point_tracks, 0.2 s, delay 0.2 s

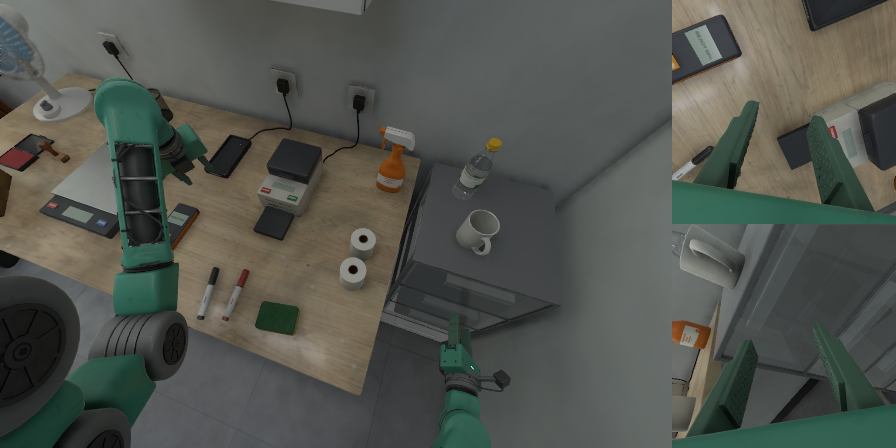R 322 260 694, 31 -62 72, 59 72 36, 56. L -337 -122 662, -2 26 96, 82 -55 17, 49. Base. Head 55 60. Camera 918, 0 -50 -87
0: (460.1, 369.8, 0.608)
1: (452.6, 314.2, 0.681)
2: (465.1, 331.3, 0.708)
10: (171.2, 148.2, 0.546)
11: (211.2, 166.8, 0.668)
12: (186.2, 181.2, 0.657)
base: (0.000, 0.000, 0.000)
head: (0.960, 1.047)

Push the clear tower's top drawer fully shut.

0: (459.4, 369.9, 0.609)
1: (451.4, 313.6, 0.681)
2: (464.9, 332.1, 0.710)
10: (171.2, 148.2, 0.546)
11: (211.3, 166.8, 0.668)
12: (186.2, 181.2, 0.657)
